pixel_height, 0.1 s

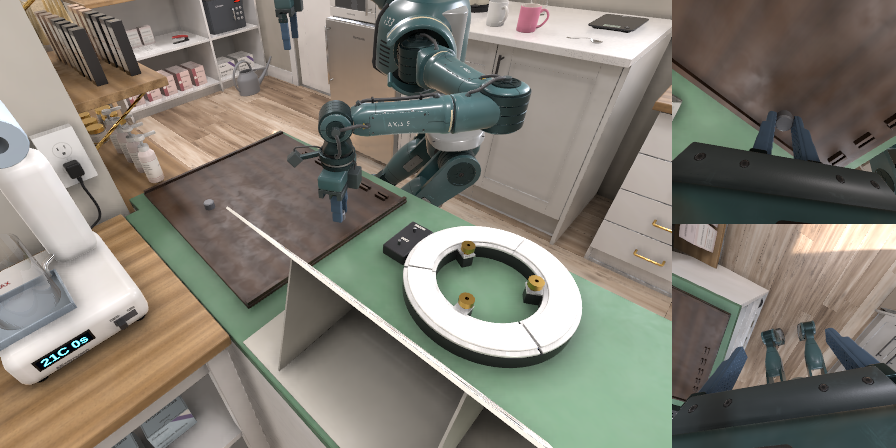R -154 325 1251, 0 100 0, 11 0 99, 110. L -19 517 642, -1 100 0, 30 0 95, 23. Base. Camera 559, -3 65 76, 100 5 0

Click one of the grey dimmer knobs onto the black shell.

R290038233 L345203070499492499477 B500500500
